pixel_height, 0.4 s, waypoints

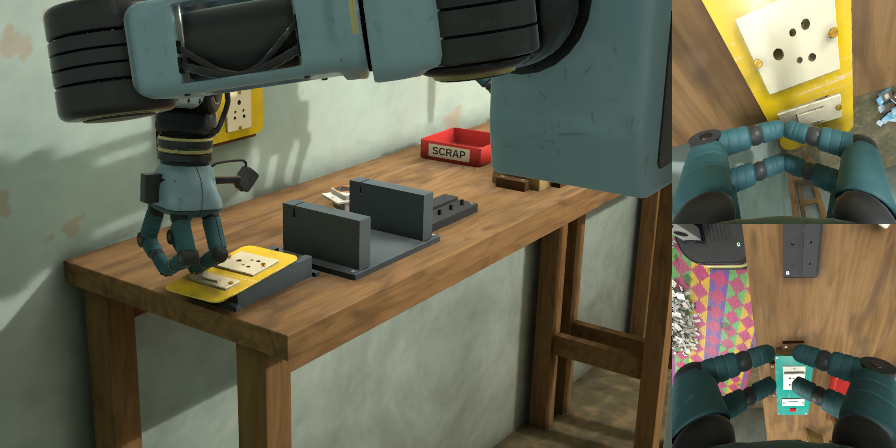R 263 291 1483, 0 100 0, -79 0 62, 14, tips 19 -15 109, 19 15 109, -19 15 109, -19 -15 110. L -171 408 1057, -5 99 -12, 58 -7 -81, 0, tips 19 6 108, 19 -6 109, -19 -5 108, -19 5 108. Base. Camera 434, 0 31 95, 100 0 0

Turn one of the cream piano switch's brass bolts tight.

R513103143500500500499t500500500i500500500m500500500r500500500 L183280025500500500500t500490492i500518482m500515486r500485486 B500500500
